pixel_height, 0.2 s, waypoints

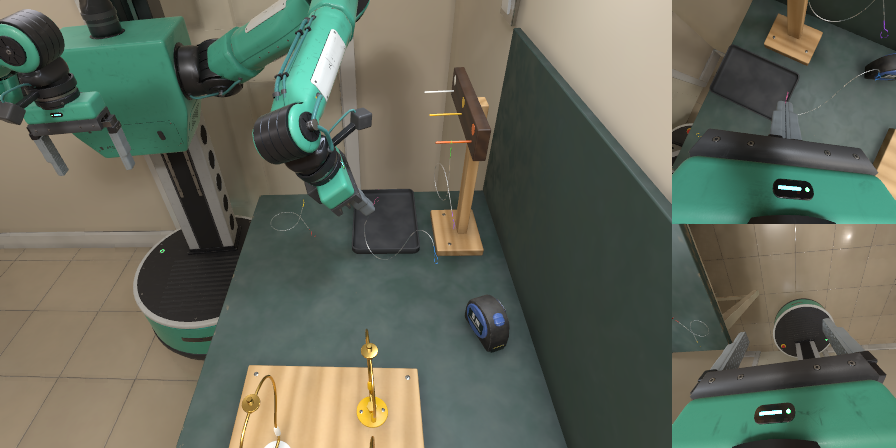R -455 368 618, 0 100 0, -100 0 -4, 110. L 16 450 556, 50 83 23, 22 13 -97, 0. Camera 575, -5 66 75, 100 8 0

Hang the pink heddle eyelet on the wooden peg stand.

R093164207500500500500 L363210112491491512500
